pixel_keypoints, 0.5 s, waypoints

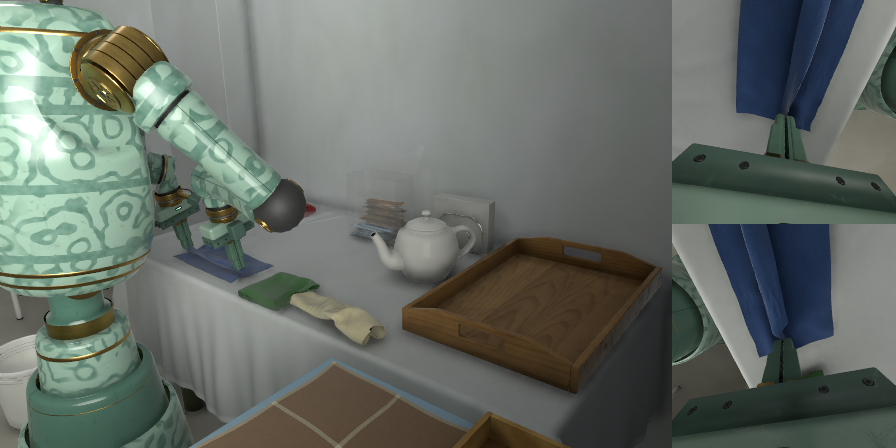R -225 90 1242, 18 88 45, 67 -44 60, 2. L -385 50 1393, 19 87 45, -66 45 -60, 2. Base. Camera 495, -5 -95 -31

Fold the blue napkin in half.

R393490509395566497410555508 L341466508345535497359525507 B500500500
